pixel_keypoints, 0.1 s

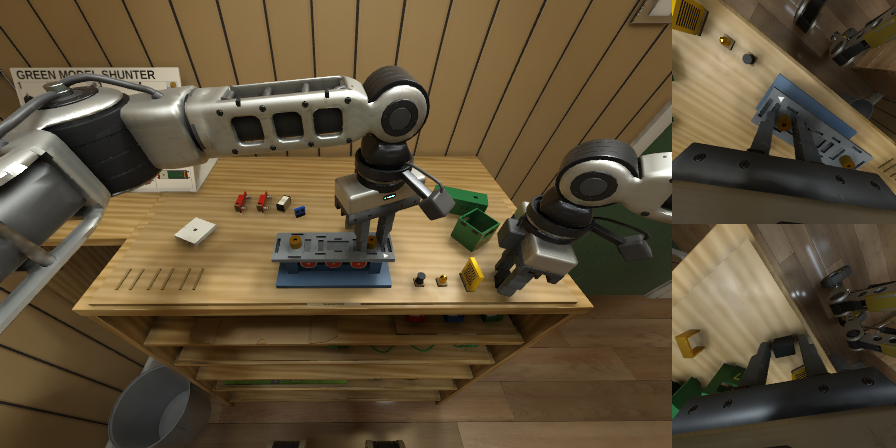R 289 91 426, 0 71 70, -35 66 -67, 40. L 58 25 404, 0 71 71, -92 28 -28, 26. Base. Head 0 45. Camera 396, 0 -71 -71

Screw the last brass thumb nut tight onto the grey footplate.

R709505499 L544429500527534484542510515 B500500500
